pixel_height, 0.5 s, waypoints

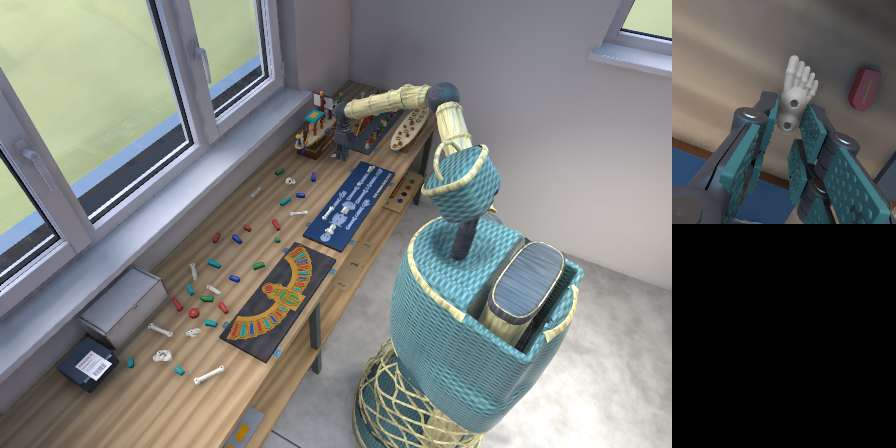R 43 1296 1648, -1 100 0, 35 0 94, 20. Base. Camera 1348, 1 73 68, 100 -1 0

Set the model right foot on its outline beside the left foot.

R351153080500556501496
